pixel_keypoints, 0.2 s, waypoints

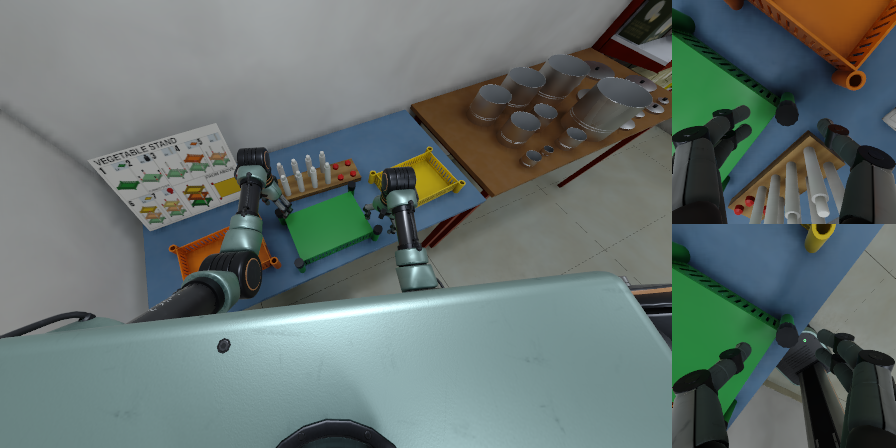R 153 -5 784, -3 45 89, 86 46 -21, 73, tips 0 -46 146, 12 44 147, -12 44 147. L -216 -60 816, 3 48 88, -85 -45 28, 74, tips 0 47 146, 12 -45 147, -12 -45 147. Base. Camera 828, 0 -45 -89

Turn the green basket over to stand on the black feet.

R550467470517497431554493507t500476500i500524499m500524499 L417459491419501472454485483t500523500i500477500m500477500 B500501499
